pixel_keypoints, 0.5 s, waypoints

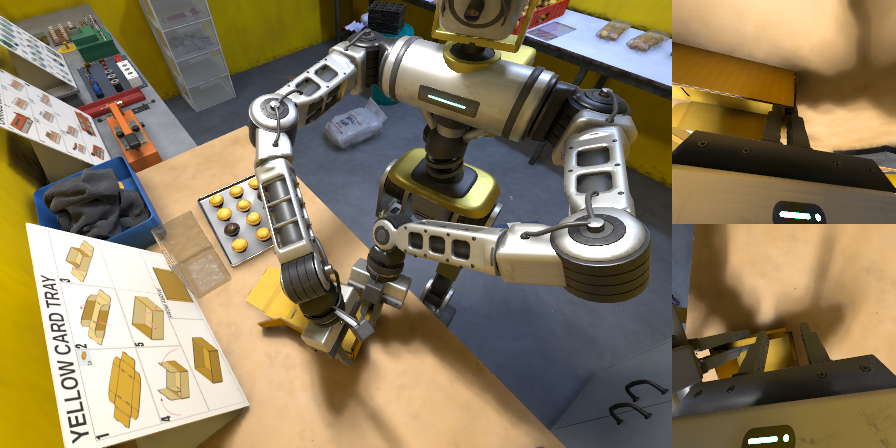R 30 228 607, 36 71 61, -46 70 -54, 45. L 66 199 672, -18 88 43, 89 33 -31, 9. Base. Camera 689, -4 -62 -79

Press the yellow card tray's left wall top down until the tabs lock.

R493635537520665531507707536 L545573502535646505525639502
